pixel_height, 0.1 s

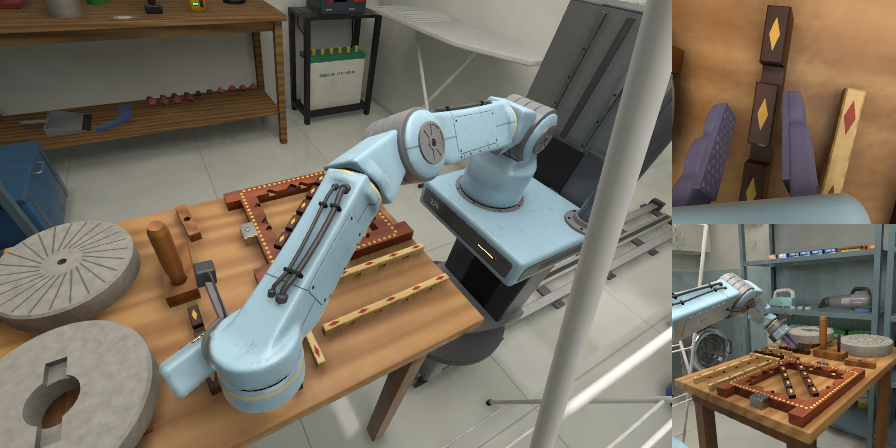R -156 460 244, -52 71 48, 68 0 73, 34. Base. Camera 492, 4 68 73, 100 -6 0

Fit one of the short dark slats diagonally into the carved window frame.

R211336023500500500500 B500500500
